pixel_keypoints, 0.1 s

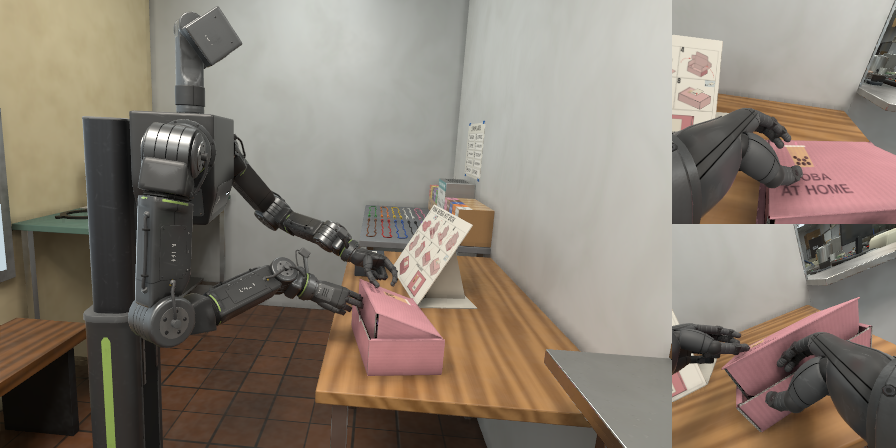R 37 191 1146, 50 38 78, 80 15 -58, 35, tips 12 15 104, 20 62 105, 5 64 105, -8 34 55, -18 32 50. L 126 152 1188, 30 79 -54, -94 13 -33, 34, tips 14 -17 104, 20 -64 105, 5 -63 105, -8 -34 56, -18 -33 50. Base. Camera 503, 4 -98 -19

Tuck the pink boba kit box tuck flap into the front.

R483586481497602485518611480t500500500i501505500m500499501r500500500l500500500 L529535500535594500555587503t497507501i501500500m500500500r500500500l501500500 B500500500
